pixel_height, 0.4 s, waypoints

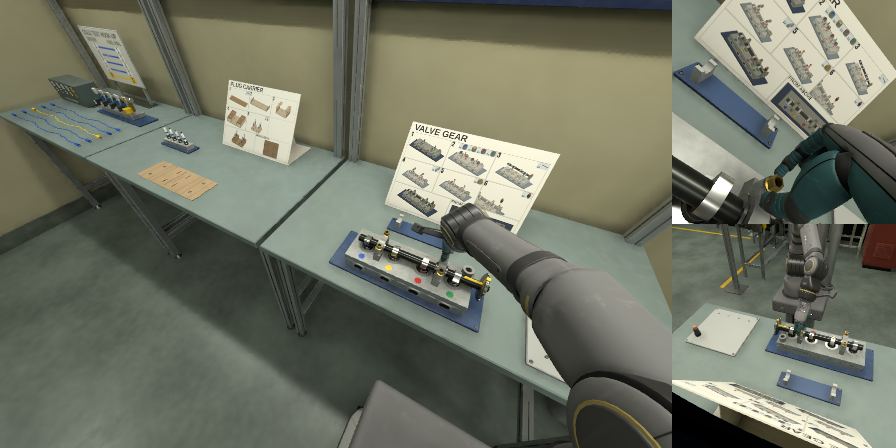R 280 490 380, -1 100 -2, 65 2 76, 10, tips 12 23 104, 13 54 105, 6 37 53. Base. Camera 596, 0 71 71, 100 0 0

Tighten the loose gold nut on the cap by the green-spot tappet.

R446253107501415500500t500500500i500501500m500499508 B500500500
